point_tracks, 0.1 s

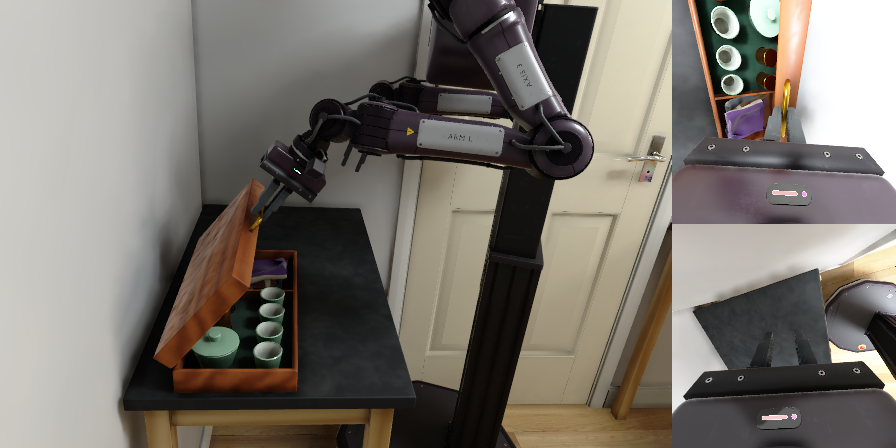R 43 -166 1422, -37 83 42, 92 39 4, 30. L -135 -23 925, -63 72 28, -77 -55 -32, 8. Base. Camera 600, 6 -91 -41
0: (367.6, 124.2, 1.371)
1: (342.2, 159.8, 1.421)
2: (358.8, 167.0, 1.423)
10: (300.9, 159.9, 0.891)
11: (253.9, 205.9, 0.920)
12: (266.5, 214.5, 0.929)
base: (0.000, 0.000, 0.000)

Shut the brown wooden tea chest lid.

0: (367.6, 124.1, 1.371)
1: (342.2, 159.8, 1.421)
2: (358.7, 167.0, 1.423)
10: (307.5, 165.0, 0.896)
11: (261.2, 211.0, 0.926)
12: (273.4, 219.2, 0.935)
base: (0.000, 0.000, -0.001)
